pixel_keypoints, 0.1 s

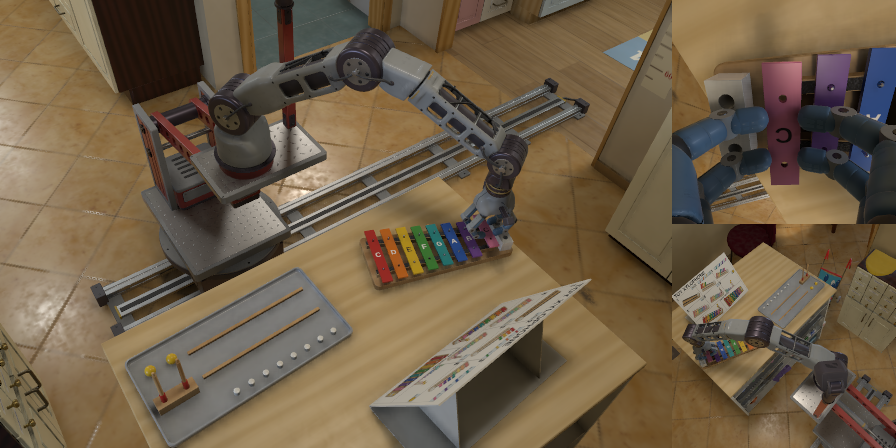R 377 17 1524, -1 66 75, -97 18 -17, 20, tips 18 -18 130, 18 18 130, -18 18 130, -18 -18 130. Base. Camera 1204, 2 -66 -75

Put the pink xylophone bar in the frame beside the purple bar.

R656461501651507500642511502t500507496i500488494m500488494r500512494 B500500500
